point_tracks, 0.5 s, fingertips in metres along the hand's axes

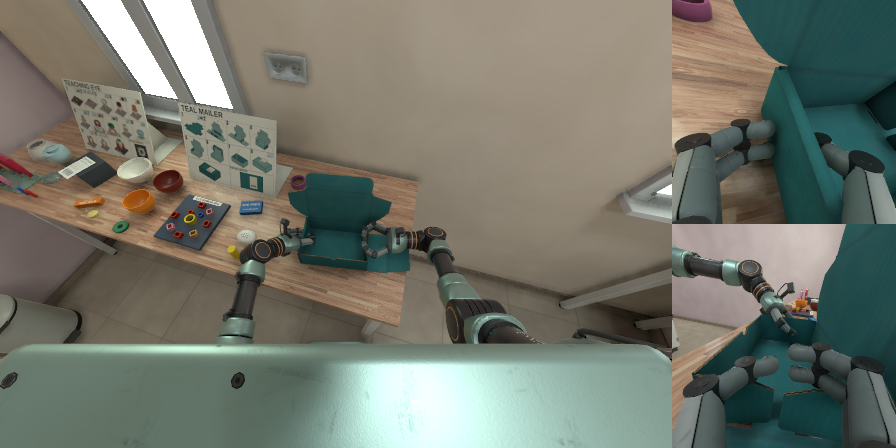R 84 52 753, -100 -1 9, 5 -91 41, 8, tips 0 -13 130, 12 12 130, -12 12 131. L -103 39 824, 52 -20 83, 85 19 -49, 11, tips 0 11 127, 12 -16 130, -12 -17 130. Base. Head 0 57. Camera 739, 0 -54 -84
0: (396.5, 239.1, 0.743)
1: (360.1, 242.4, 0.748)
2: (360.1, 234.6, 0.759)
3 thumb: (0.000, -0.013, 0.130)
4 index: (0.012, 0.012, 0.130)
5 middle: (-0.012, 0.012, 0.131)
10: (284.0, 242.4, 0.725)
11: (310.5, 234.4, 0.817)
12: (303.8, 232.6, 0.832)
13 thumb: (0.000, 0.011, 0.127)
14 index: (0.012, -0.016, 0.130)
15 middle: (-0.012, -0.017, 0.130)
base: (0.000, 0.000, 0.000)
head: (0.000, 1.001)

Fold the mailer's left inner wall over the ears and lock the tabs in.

0: (396.0, 240.6, 0.752)
1: (360.0, 245.0, 0.754)
2: (360.1, 234.7, 0.770)
3 thumb: (0.000, -0.018, 0.130)
4 index: (0.012, 0.015, 0.130)
5 middle: (-0.012, 0.017, 0.131)
10: (283.2, 244.9, 0.734)
11: (310.3, 236.8, 0.823)
12: (304.2, 234.8, 0.838)
14 index: (0.012, -0.015, 0.130)
15 middle: (-0.012, -0.016, 0.130)
